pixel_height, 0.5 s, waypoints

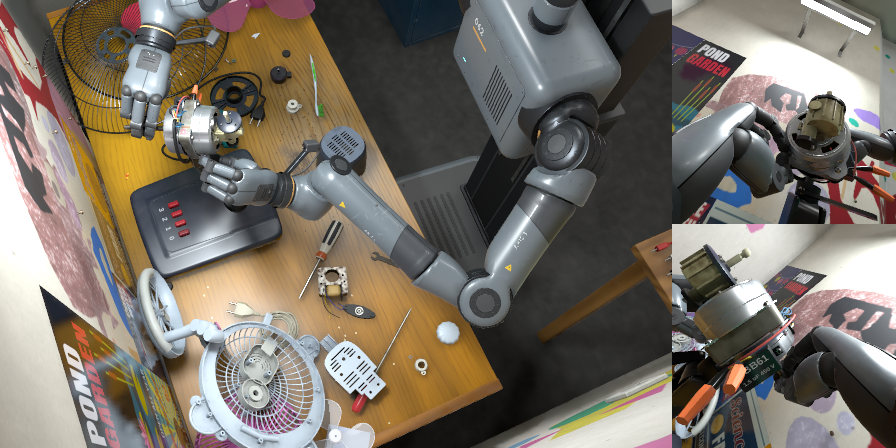R -284 993 570, -26 80 -55, -1 -57 -82, 0, tips 17 41 122, 24 50 122, 6 50 123, -14 42 57. L -192 1012 530, -91 -9 41, 23 72 66, 0, tips 18 -38 107, 25 -54 108, 6 -44 69, -13 -41 61. Base. Camera 1384, 3 93 38, 100 -4 0

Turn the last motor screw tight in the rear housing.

R146128397500500500500t506531484i499490495m500490493r500499500 L202156373547503506500t500505500i500495500m500500500r500500500 B500500500
